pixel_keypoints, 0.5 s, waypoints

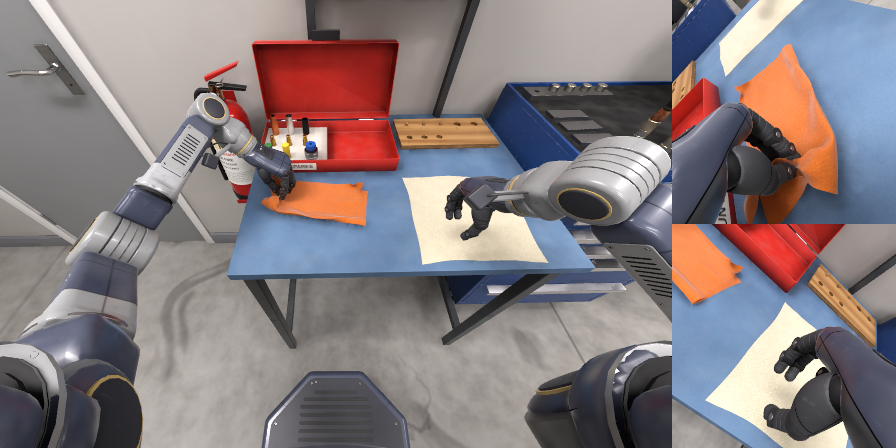R 242 -1 482, 0 62 78, -12 -78 62, 35, tips 15 22 124, 24 72 125, 6 72 126, -10 40 66, -21 39 59. L -145 -83 660, 4 61 79, -100 -4 8, 0, tips 14 -42 124, 25 -51 126, 5 -51 125, -10 -43 56, -22 -42 51. Base. Head 0 52. Camera 1340, 0 -61 -79

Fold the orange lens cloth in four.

R652427500t500501500i500500500m500500500r500500500l500500500 L434396500433452503458452497t501527500i499473500m501473501r500503510l501503508 B500500500
